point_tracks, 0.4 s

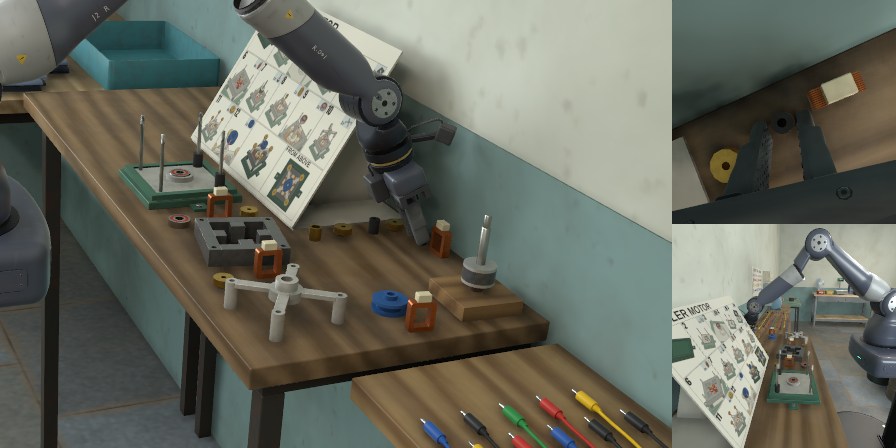R 118 10 1632, 32 82 48, 33 38 -86, 23. Camera 1442, 10 -92 -37
0: (391.8, 160.5, 1.574)
1: (410.3, 224.4, 1.650)
2: (421.9, 235.8, 1.613)

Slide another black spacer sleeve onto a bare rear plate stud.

0: (391.6, 160.9, 1.573)
1: (413.4, 227.4, 1.640)
2: (418.8, 232.8, 1.623)
